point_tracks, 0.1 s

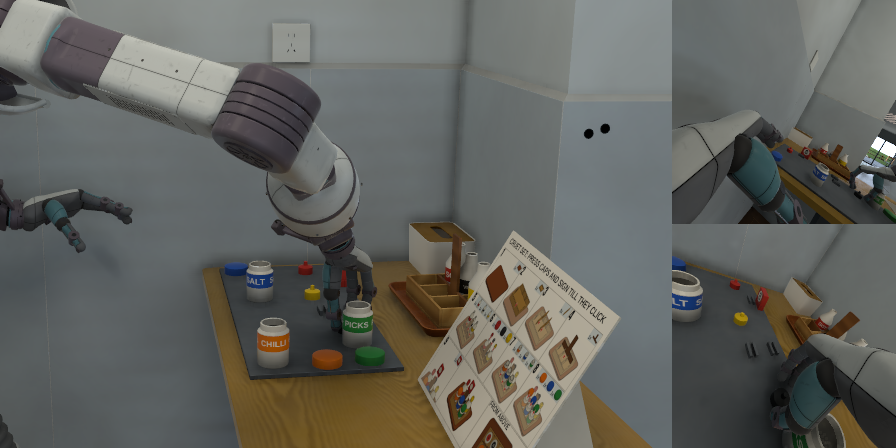R 19 175 1857, -3 97 25, 55 -19 81, 43, tips 22 26 153, 34 89 154, 9 90 154. L -490 10 2049, 84 48 -26, -50 47 -73, 119, tips 21 14 152, 30 -130 154, 6 -130 154. Base. Camera 672, 2 -97 -25
0: (347.2, 254.5, 1.827)
1: (336.1, 319.8, 1.831)
2: (354.1, 310.9, 1.883)
3: (0.022, 0.026, 0.153)
4: (0.034, 0.089, 0.154)
5: (0.009, 0.090, 0.154)
10: (57.1, 200.2, 2.080)
11: (78.1, 243.8, 1.999)
12: (122.6, 212.2, 2.100)
13: (0.021, 0.014, 0.152)
14: (0.030, -0.130, 0.154)
15: (0.006, -0.130, 0.154)
base: (0.000, 0.000, 0.000)

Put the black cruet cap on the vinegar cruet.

0: (347.0, 260.8, 1.829)
1: (336.9, 325.6, 1.836)
2: (353.2, 317.3, 1.882)
3: (0.022, 0.029, 0.153)
4: (0.034, 0.085, 0.154)
5: (0.009, 0.086, 0.154)
10: (57.2, 200.1, 2.080)
11: (78.2, 243.7, 1.999)
12: (122.7, 212.1, 2.100)
